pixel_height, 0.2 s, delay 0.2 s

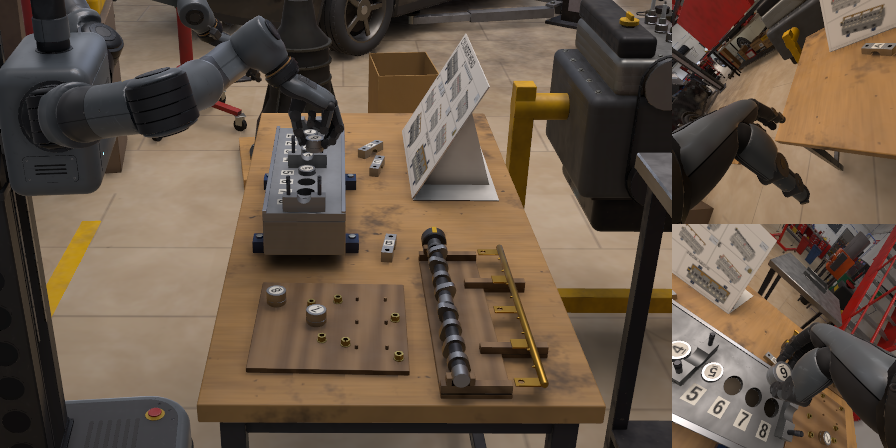R -39 641 1643, -1 100 0, 100 1 -1, 27, tips 17 23 123, 25 68 125, 6 66 124, -13 42 57. L -252 721 2252, -1 100 0, -77 0 -64, 96, tips 17 13 122, 29 -106 123, 6 -107 125, -18 -107 121. Base. Camera 865, 0 45 89, 100 0 0

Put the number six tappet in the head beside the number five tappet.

R307159162500500500485t502516496i499491498m500493497r500499501 L236079144 B500500500
